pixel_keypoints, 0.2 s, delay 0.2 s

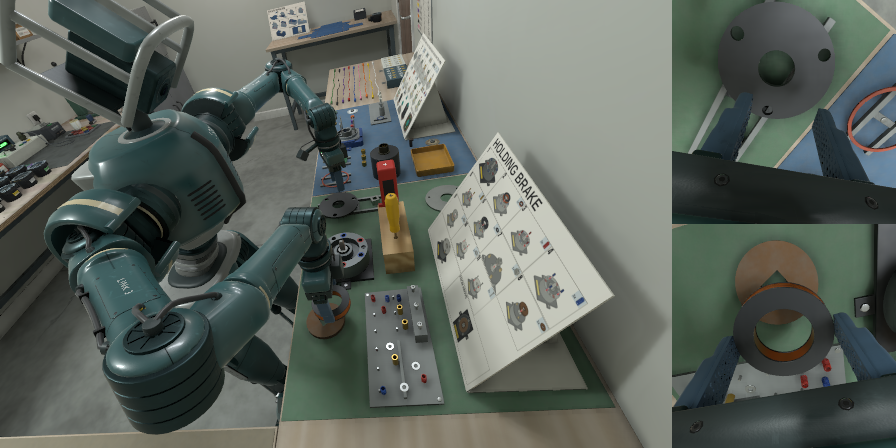R -13 156 690, 20 74 64, 3 -66 75, 82. L 5 -128 1002, 20 74 64, -30 -58 76, 53. Base. Camera 637, -20 -74 -64

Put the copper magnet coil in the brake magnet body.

R485485585497568586498523567 L492384500497428500504445500
